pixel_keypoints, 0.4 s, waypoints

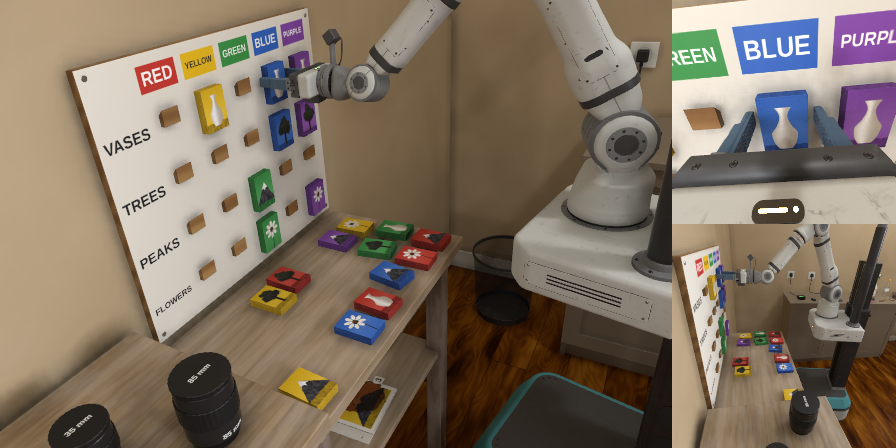R -128 -318 1150, -85 -19 49, 52 -45 73, 72. Camera 1436, -9 -88 -47

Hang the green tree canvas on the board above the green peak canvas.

R509284482451311489473294492
